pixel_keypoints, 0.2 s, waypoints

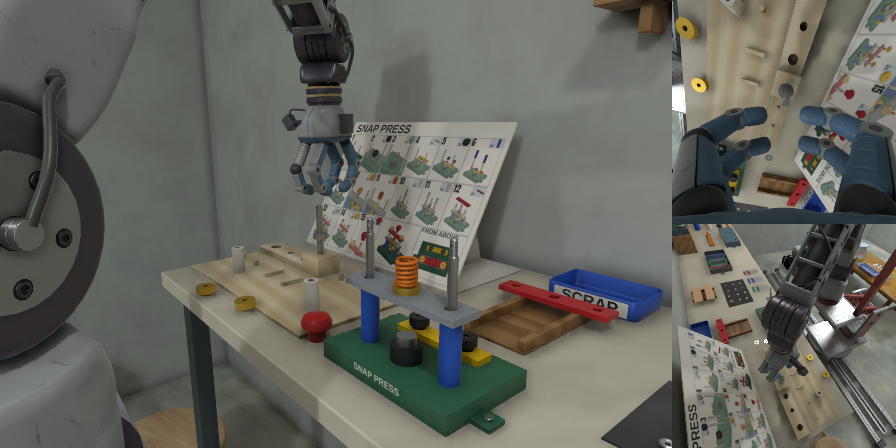R -16 -51 824, 2 98 22, 58 -19 80, 31, tips 19 -24 131, 18 24 130, -18 23 131, -18 -23 130. Camera 1104, -2 -97 -22

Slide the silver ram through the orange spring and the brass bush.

R488356508480464506499457511t500500500i500500500m500500500r500500500
